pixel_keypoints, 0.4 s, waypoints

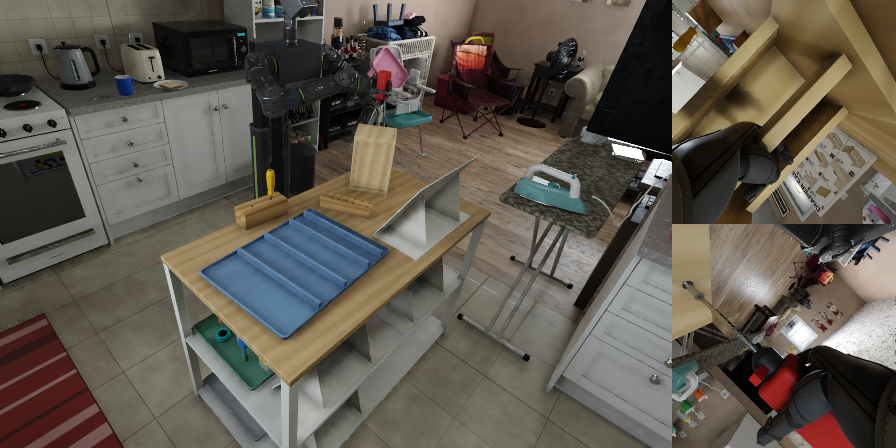R 221 -539 1571, 91 33 -27, 39 -41 83, 30, tips 11 -1 106, 22 45 100, 4 38 100, -12 40 99, -25 49 90. L 221 -305 1714, 89 32 -33, 46 -57 68, 0, tips 16 -64 75, 20 -50 101, 5 -30 74, -9 -20 59, -24 -89 85. Base. Camera 1646, 7 -82 -57

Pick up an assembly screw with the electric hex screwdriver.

R526295502551305505554304497t499524502i494486493m501493495r504492495l504493497 L524387500549395500547398500t507488476i497514495m500505490r500503494l500500500 B500500500
